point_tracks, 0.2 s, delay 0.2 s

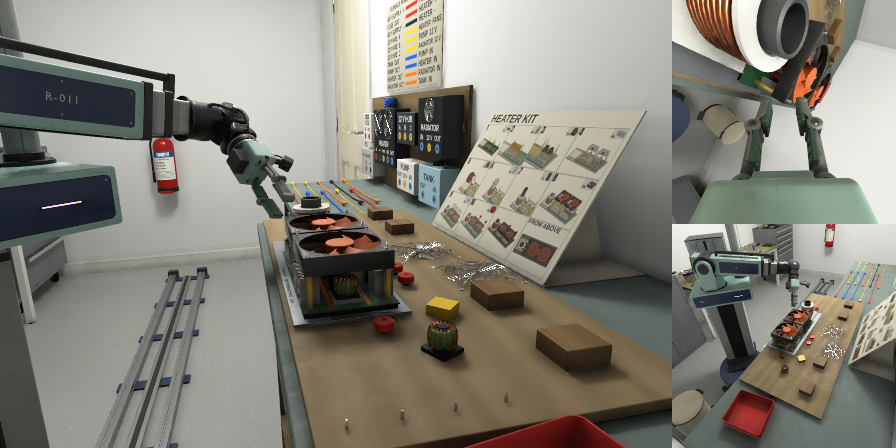R -102 -38 822, 53 72 -46, 55 -70 -46, 31. Base. Camera 276, -3 -97 -24
0: (249.5, 158.8, 0.877)
1: (271.8, 212.0, 0.834)
2: (285.6, 191.8, 0.810)
base: (0.000, 0.000, 0.000)

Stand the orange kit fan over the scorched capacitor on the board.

0: (230.0, 207.1, 0.908)
1: (273.8, 231.5, 0.848)
2: (274.4, 204.9, 0.834)
